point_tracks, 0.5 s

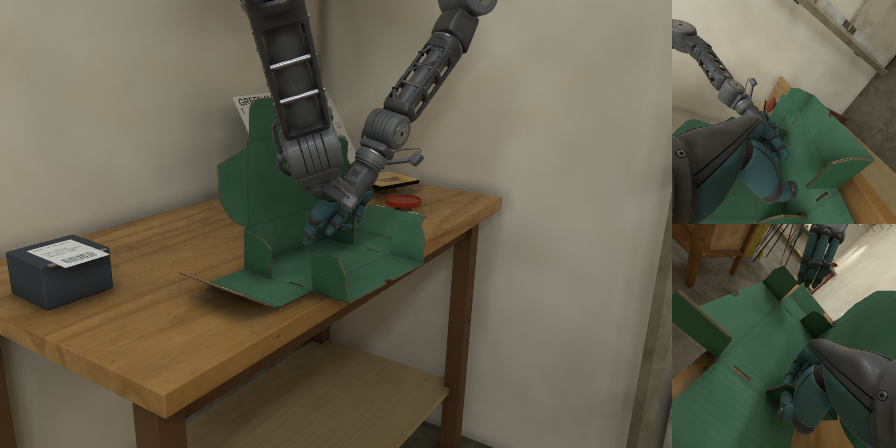R 25 13 1258, -14 87 47, -61 30 -73, 0, tips 14 37 108, 19 52 106, 7 46 59, -10 43 56. L -29 14 1015, -33 74 59, -55 35 -75, 36, tips 15 -22 125, 21 -72 125, 4 -73 125, -12 -73 122. Base. Camera 419, 1 -95 -30
0: (356.3, 176.2, 1.202)
1: (350.1, 228.1, 1.266)
2: (344.2, 231.1, 1.251)
3: (0.014, 0.037, 0.108)
4: (0.019, 0.052, 0.106)
5: (0.007, 0.046, 0.059)
6: (-0.010, 0.043, 0.056)
10: (342.4, 174.3, 0.944)
11: (307.7, 237.7, 0.994)
12: (327.1, 225.4, 1.036)
13: (0.015, -0.022, 0.125)
14: (0.021, -0.072, 0.125)
15: (0.004, -0.073, 0.125)
16: (-0.012, -0.073, 0.122)
base: (0.000, 0.000, 0.000)

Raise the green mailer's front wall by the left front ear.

0: (355.0, 181.0, 1.214)
1: (349.5, 232.3, 1.277)
2: (343.7, 235.4, 1.262)
3: (0.021, 0.061, 0.092)
4: (0.022, 0.038, 0.096)
5: (0.006, 0.046, 0.062)
10: (360.0, 189.4, 0.919)
11: (308.2, 244.1, 0.964)
12: (329.3, 235.9, 1.008)
